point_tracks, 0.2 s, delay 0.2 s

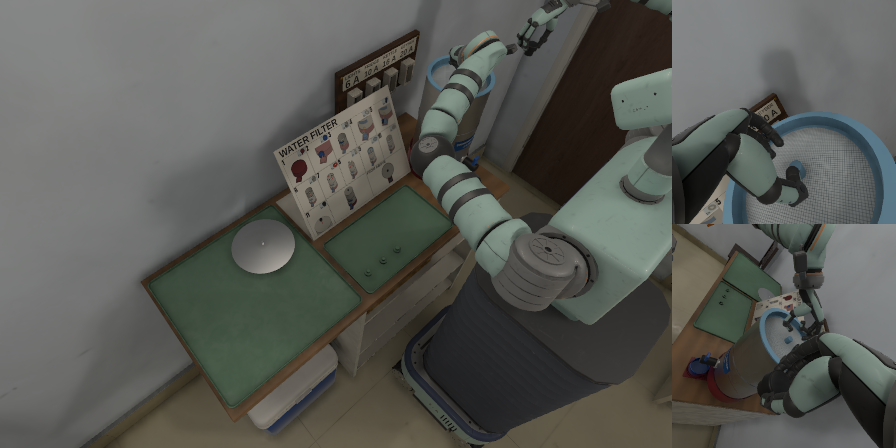R 515 -470 1093, 0 56 83, -97 20 -14, 25, tips 14 19 105, 18 57 105, 3 56 105. L 339 -413 1126, 25 29 92, 49 78 -38, 18, tips 14 -18 90, 14 -61 92, 6 -37 62. Base. Camera 1870, 0 -55 -83
0: (550.7, -1.9, 0.994)
1: (538.6, 42.9, 1.097)
2: (523.2, 45.3, 1.090)
3: (0.014, 0.019, 0.105)
4: (0.018, 0.057, 0.105)
5: (0.003, 0.056, 0.105)
10: (461.6, 39.4, 1.015)
11: (464.5, 74.8, 1.119)
12: (456.0, 65.7, 1.133)
13: (0.014, -0.018, 0.090)
14: (0.014, -0.061, 0.092)
15: (0.006, -0.037, 0.062)
base: (0.000, 0.000, 0.000)

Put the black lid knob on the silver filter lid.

0: (550.8, -1.9, 0.994)
1: (536.0, 43.3, 1.095)
2: (525.9, 44.9, 1.091)
3: (0.014, 0.031, 0.103)
4: (0.017, 0.050, 0.103)
5: (0.004, 0.051, 0.104)
10: (467.3, 32.0, 1.011)
11: (463.9, 73.5, 1.112)
12: (458.4, 63.5, 1.128)
14: (0.014, -0.061, 0.091)
15: (0.006, -0.037, 0.063)
